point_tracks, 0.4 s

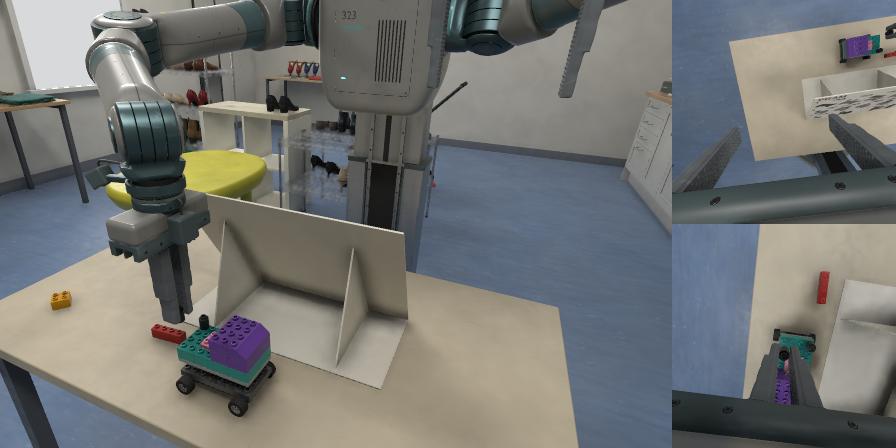R -232 125 576, -3 91 42, 38 -38 84, 15. L 180 -160 439, -3 91 42, -92 -19 34, 128. Base. Camera 1249, 3 -91 -42
0: (164.4, 235.2, 0.526)
1: (167.9, 315.2, 0.562)
2: (185.0, 301.9, 0.591)
10: (521.0, -49.0, 0.388)
11: (429.7, 75.7, 0.464)
12: (570.8, 84.5, 0.414)
base: (0.000, 0.000, 0.000)

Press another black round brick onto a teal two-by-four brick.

0: (166.3, 251.6, 0.536)
1: (173.8, 326.2, 0.578)
2: (183.4, 318.3, 0.595)
10: (520.8, -49.0, 0.388)
11: (429.6, 75.6, 0.464)
12: (570.6, 84.4, 0.414)
